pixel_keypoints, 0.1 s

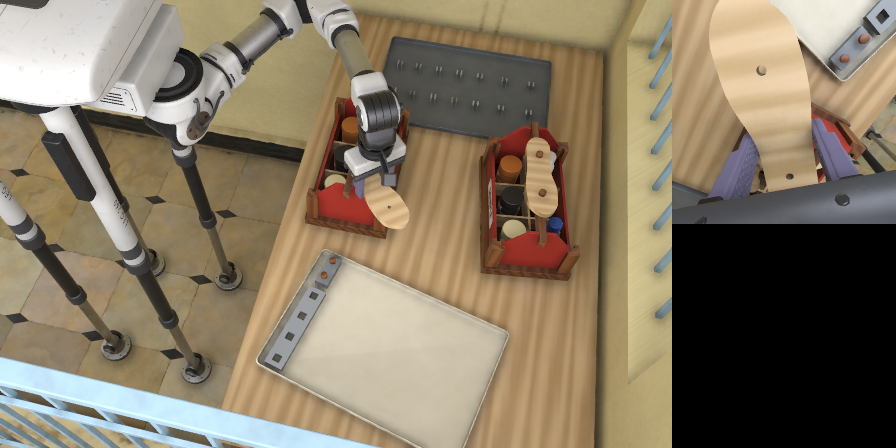R 75 -78 1322, 1 53 85, -88 40 -24, 50. Base. Camera 1279, 0 -52 -85

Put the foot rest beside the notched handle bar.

R533343530544396524517402533 B500500500
